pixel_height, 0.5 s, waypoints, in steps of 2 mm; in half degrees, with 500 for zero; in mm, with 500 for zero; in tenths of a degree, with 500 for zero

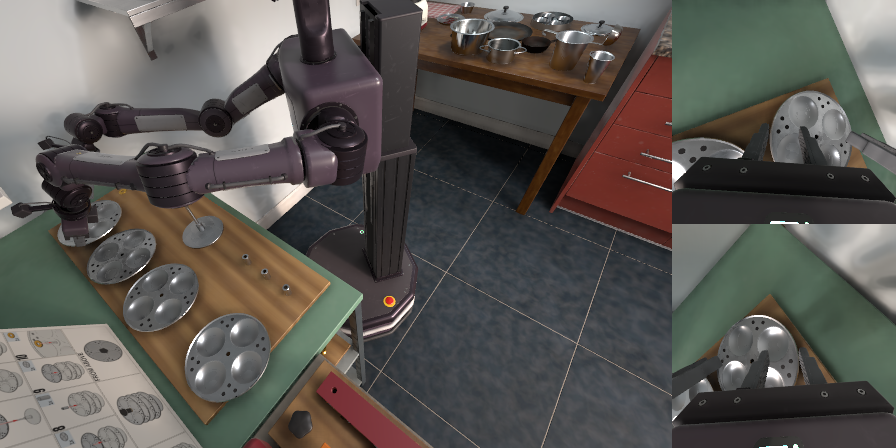R -795 606 651, -35 83 -43, -34 31 88, 42. L -741 606 514, -54 84 8, -34 -31 89, 42. Base. Camera 1460, -7 77 63, 100 9 0

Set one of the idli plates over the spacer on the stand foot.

R089203419501500501500 L083235419501500500500 B500500500
